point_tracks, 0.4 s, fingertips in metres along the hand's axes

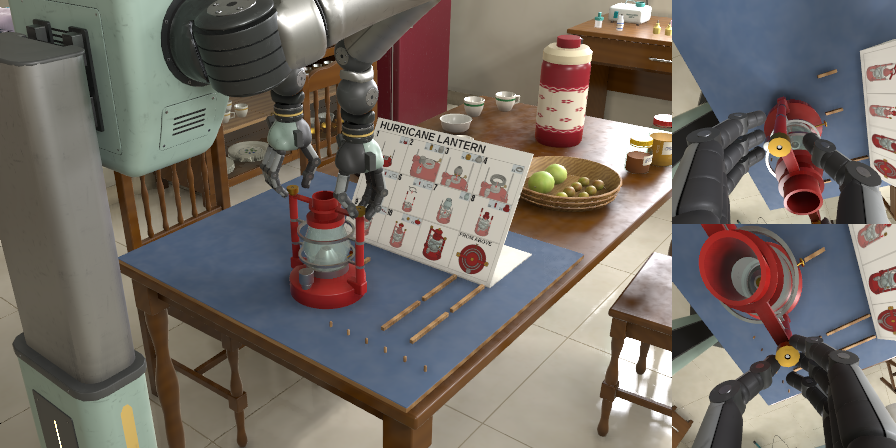R 46 -31 1477, 3 90 44, 90 -22 38, 14, tips 0 -13 146, 23 15 149, 0 19 151, -23 8 147. L -93 -86 1599, 3 90 44, 90 -22 39, 41, tips 0 30 145, 23 -28 147, 0 -29 147, -23 -28 147. Base. Camera 863, -3 -90 -44
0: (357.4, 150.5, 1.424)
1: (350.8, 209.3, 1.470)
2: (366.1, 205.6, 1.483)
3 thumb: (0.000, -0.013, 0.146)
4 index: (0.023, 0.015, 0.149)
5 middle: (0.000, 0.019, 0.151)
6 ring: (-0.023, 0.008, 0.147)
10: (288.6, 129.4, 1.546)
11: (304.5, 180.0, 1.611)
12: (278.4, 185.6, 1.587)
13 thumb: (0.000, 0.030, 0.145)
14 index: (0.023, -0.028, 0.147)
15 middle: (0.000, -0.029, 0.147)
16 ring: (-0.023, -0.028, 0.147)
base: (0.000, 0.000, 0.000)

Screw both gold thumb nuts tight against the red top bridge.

0: (357.3, 151.0, 1.425)
1: (353.7, 209.0, 1.474)
2: (362.6, 206.9, 1.482)
3 thumb: (0.000, 0.014, 0.132)
4 index: (0.022, 0.003, 0.145)
5 middle: (0.001, 0.004, 0.146)
10: (288.6, 129.3, 1.547)
11: (298.6, 181.2, 1.606)
12: (284.6, 184.2, 1.593)
13 thumb: (0.000, 0.010, 0.145)
14 index: (0.023, -0.016, 0.148)
15 middle: (0.000, -0.016, 0.148)
16 ring: (-0.023, -0.016, 0.148)
